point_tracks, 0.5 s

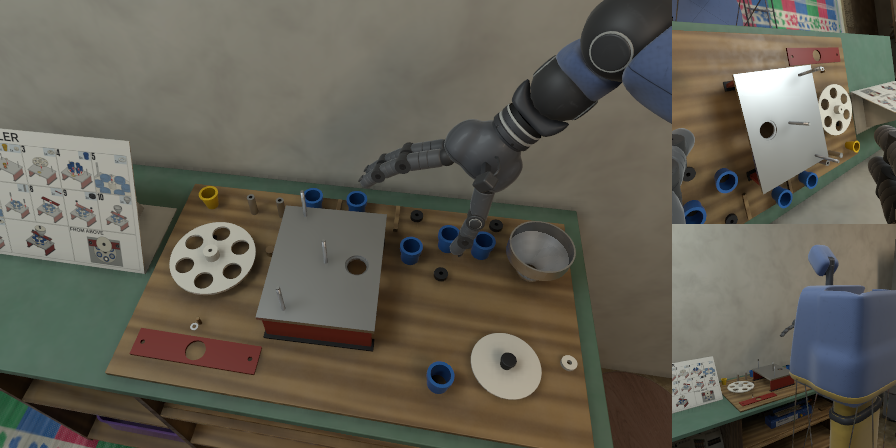R 126 -23 741, -56 53 64, -77 -62 -16, 152, tips 0 -92 177, 15 90 178, -15 90 178. Camera 907, -4 -61 -79
0: (474.7, 160.5, 0.664)
1: (457.6, 242.2, 0.755)
2: (374.5, 172.8, 0.727)
3: (0.000, -0.092, 0.177)
4: (0.015, 0.090, 0.178)
5: (-0.015, 0.090, 0.178)

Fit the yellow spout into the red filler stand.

0: (423.1, 150.9, 0.673)
1: (422.1, 233.0, 0.762)
2: (330.7, 174.5, 0.738)
